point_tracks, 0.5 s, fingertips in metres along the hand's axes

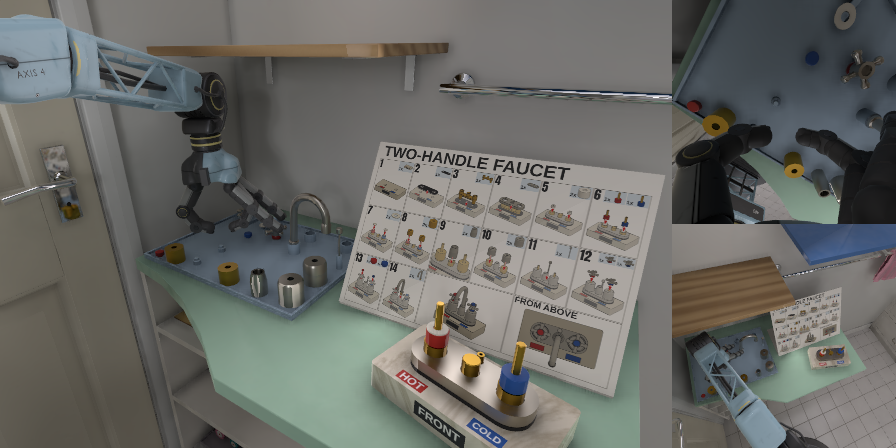R -243 14 877, 5 92 39, 100 -7 4, 28, tips 0 -27 158, 30 125 157, 0 25 160, -30 122 159. Camera 1250, -1 -92 -40
0: (211.6, 175.3, 0.830)
1: (210.0, 230.2, 0.876)
2: (232.5, 228.5, 0.878)
3 thumb: (0.000, -0.027, 0.158)
4 index: (0.030, 0.125, 0.157)
5 middle: (0.000, 0.025, 0.160)
6 ring: (-0.030, 0.122, 0.159)

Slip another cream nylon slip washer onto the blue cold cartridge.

0: (238.7, 162.1, 0.921)
1: (234.8, 211.7, 0.970)
2: (254.8, 211.4, 0.969)
4 index: (0.030, 0.124, 0.157)
6 ring: (-0.030, 0.125, 0.156)
